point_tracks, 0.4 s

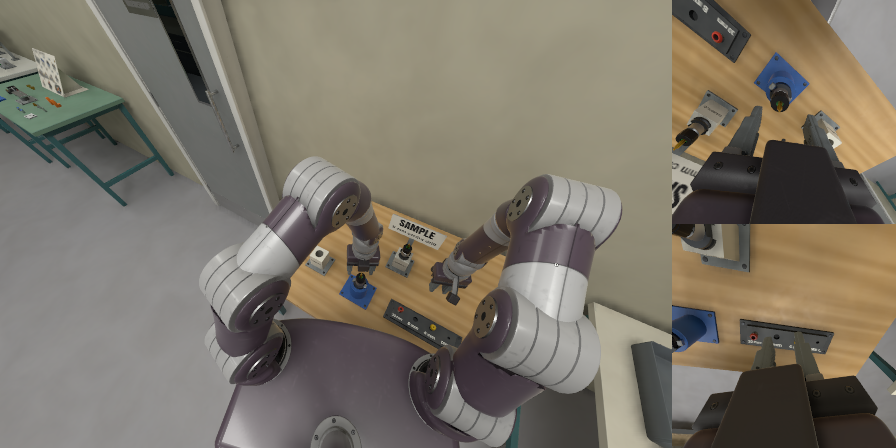R 335 209 733, 0 61 80, 98 15 -12, 30. L 81 152 747, 0 61 79, -100 -1 1, 60. Base. Camera 881, 0 -61 -79
0: (452.6, 270.7, 0.638)
1: (429.5, 285.3, 0.736)
2: (445.3, 288.1, 0.730)
10: (362.6, 250.2, 0.652)
11: (347.1, 268.6, 0.747)
12: (371.2, 268.9, 0.746)
base: (0.000, 0.000, 0.000)

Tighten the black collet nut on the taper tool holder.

0: (452.4, 270.7, 0.638)
1: (429.4, 285.2, 0.736)
2: (445.1, 288.1, 0.730)
10: (347.0, 239.4, 0.626)
11: (332.7, 260.1, 0.721)
12: (357.7, 260.4, 0.721)
